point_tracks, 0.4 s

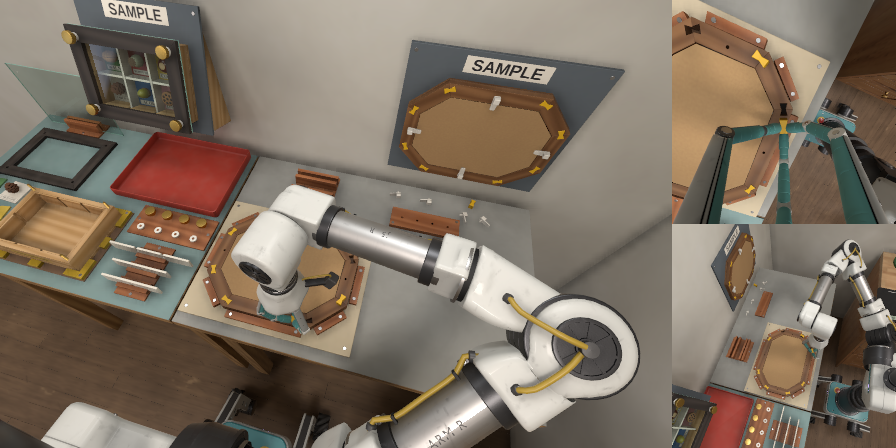R -89 195 674, -1 55 84, -38 77 -51, 5, tips 0 -10 199, 8 4 199, -6 3 199. Base. Camera 1583, 1 -55 -84
0: (284.6, 296.5, 0.574)
1: (294.4, 311.9, 0.680)
2: (289.0, 323.0, 0.668)
3: (0.000, -0.010, 0.199)
4: (0.008, 0.004, 0.199)
5: (-0.006, 0.003, 0.199)
base: (0.000, 0.000, 0.000)

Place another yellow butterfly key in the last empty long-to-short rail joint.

0: (294.8, 297.0, 0.582)
1: (302.2, 313.3, 0.687)
2: (298.1, 322.1, 0.677)
3: (0.000, 0.000, 0.195)
4: (-0.006, -0.004, 0.193)
5: (0.008, -0.004, 0.193)
